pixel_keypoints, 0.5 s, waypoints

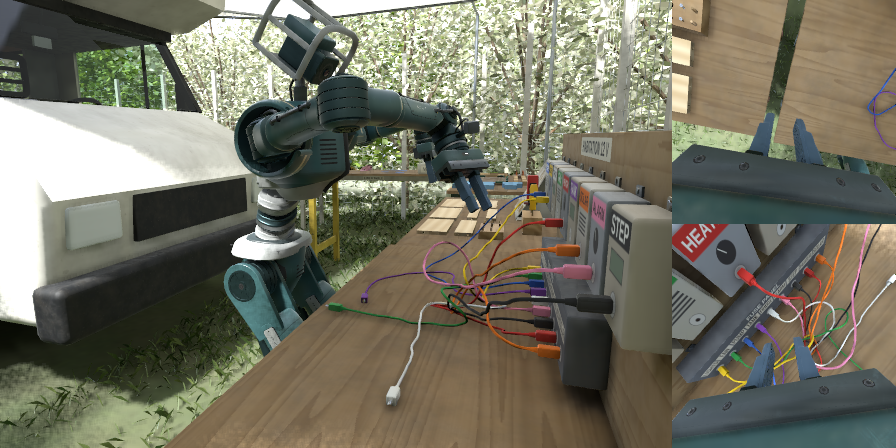R 290 -39 930, 32 89 -32, -85 12 -51, 28. L 324 -151 1533, 21 97 10, -34 17 -92, 28. Base. Camera 368, -2 -98 -18

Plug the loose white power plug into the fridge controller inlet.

R593435331620528308593531325 L588379500594432500596431500 B500500500
